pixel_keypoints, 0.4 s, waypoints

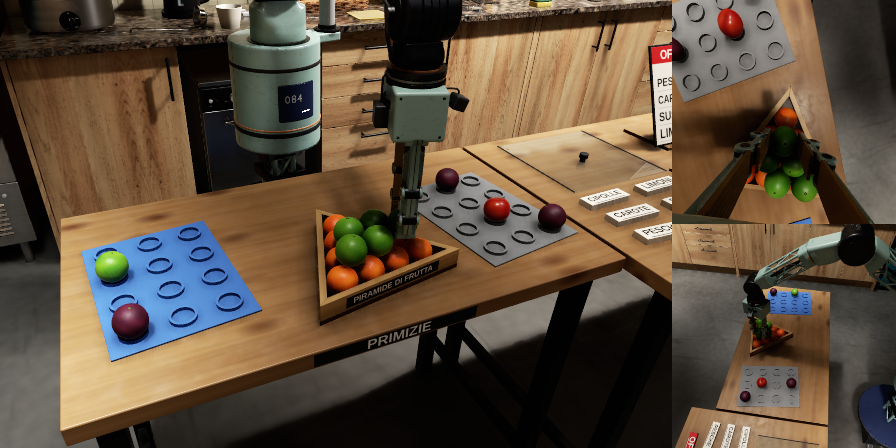R 117 -14 925, -1 84 54, 6 53 -84, 50. Base. Camera 591, 2 -85 -53

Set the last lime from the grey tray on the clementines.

R570408511563486507568515512 B500500500
